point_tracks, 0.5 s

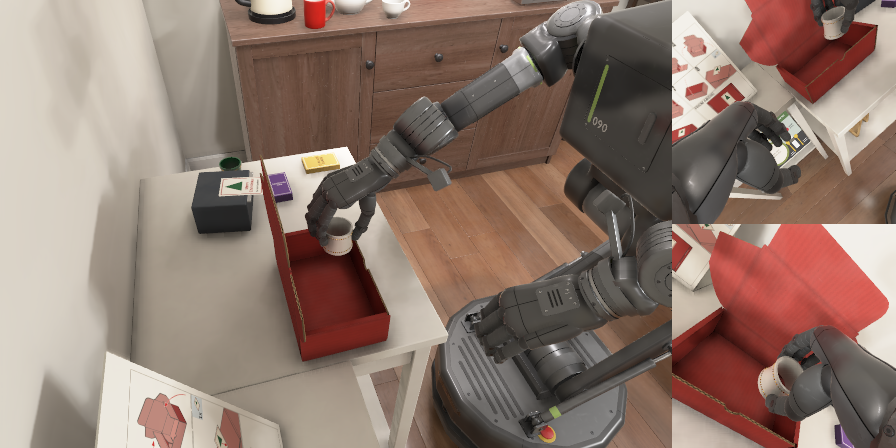R 5 19 768, -19 76 62, -92 7 -38, 45, tips 15 16 125, 22 75 125, 4 77 126, -12 70 122, -27 71 109. L 237 146 620, 0 60 80, 100 -1 1, 34, tips 15 -22 125, 21 -72 126, 4 -72 126, -12 -72 122, -27 -74 109. Base. Camera 1444, 0 -73 -68
0: (353.5, 175.0, 0.694)
1: (355.2, 232.4, 0.781)
2: (319.9, 235.7, 0.756)
3: (0.015, 0.016, 0.125)
4: (0.022, 0.075, 0.125)
5: (0.004, 0.077, 0.126)
6: (-0.012, 0.070, 0.122)
7: (-0.027, 0.071, 0.109)
10: (541.3, 287.2, 0.524)
11: (529.3, 330.1, 0.620)
12: (489.3, 330.7, 0.619)
13: (0.015, -0.022, 0.125)
14: (0.021, -0.072, 0.126)
15: (0.004, -0.072, 0.126)
16: (-0.012, -0.072, 0.122)
17: (-0.027, -0.074, 0.109)
base: (0.000, 0.000, 0.000)

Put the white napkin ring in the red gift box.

0: (354.8, 232.4, 0.630)
1: (352.2, 289.0, 0.713)
2: (322.0, 291.7, 0.696)
3: (0.016, 0.032, 0.122)
4: (0.021, 0.066, 0.124)
5: (0.004, 0.070, 0.124)
6: (-0.012, 0.069, 0.122)
10: (541.5, 287.5, 0.524)
11: (529.5, 330.4, 0.620)
12: (489.3, 330.9, 0.619)
